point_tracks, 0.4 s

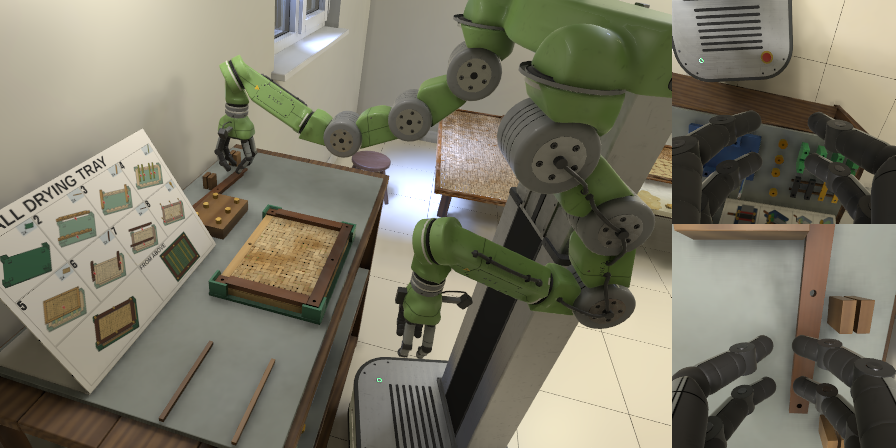R -281 -166 1234, -14 82 55, -96 -24 12, 14, tips 19 -15 147, 18 14 147, -18 15 147, -18 -15 147. L 149 236 882, -10 82 56, -7 56 -83, 35, tips 19 25 146, 18 -25 147, -18 -25 147, -18 25 147. Base. Camera 665, 10 -82 -56
0: (235.6, 123.7, 1.168)
1: (240.5, 165.5, 1.232)
2: (229.4, 162.8, 1.236)
3: (0.019, -0.015, 0.147)
4: (0.018, 0.014, 0.147)
5: (-0.018, 0.015, 0.147)
6: (-0.018, -0.015, 0.147)
10: (421.8, 296.8, 0.815)
11: (410.3, 351.1, 0.859)
12: (408.4, 329.9, 0.905)
13: (0.019, 0.025, 0.146)
14: (0.018, -0.025, 0.147)
15: (-0.018, -0.025, 0.147)
16: (-0.018, 0.025, 0.147)
base: (0.000, 0.000, 0.000)

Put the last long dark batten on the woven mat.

0: (234.4, 119.9, 1.179)
1: (243.7, 162.3, 1.241)
2: (227.2, 158.1, 1.251)
3: (0.019, -0.024, 0.147)
4: (0.018, 0.024, 0.147)
5: (-0.018, 0.025, 0.147)
6: (-0.018, -0.025, 0.147)
10: (422.1, 296.9, 0.815)
11: (410.6, 351.2, 0.859)
12: (408.6, 330.0, 0.905)
15: (-0.018, -0.026, 0.147)
16: (-0.018, 0.025, 0.146)
